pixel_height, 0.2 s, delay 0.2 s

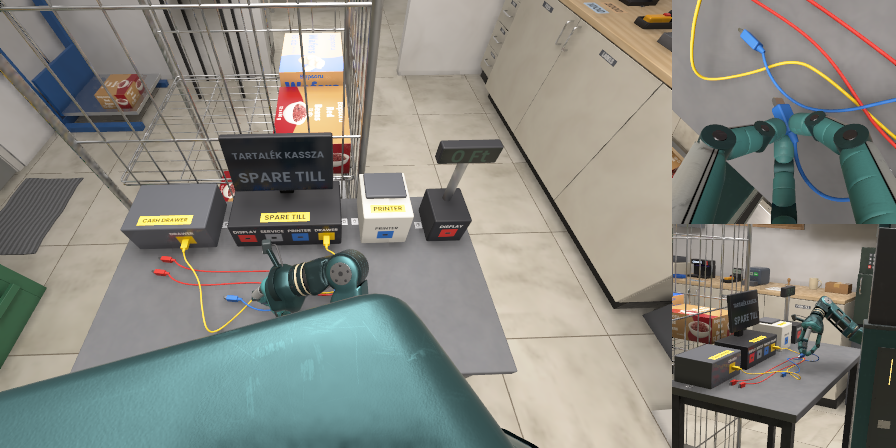R -143 639 242, -43 90 8, 90 42 11, 6, tips 0 -7 150, 12 7 153, -11 6 154. Base. Head 74 54. Camera 724, 0 81 58, 100 0 0

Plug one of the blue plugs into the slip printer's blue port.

R299286105522520478494t500503499i489494494m512493493 B500500500 E499500
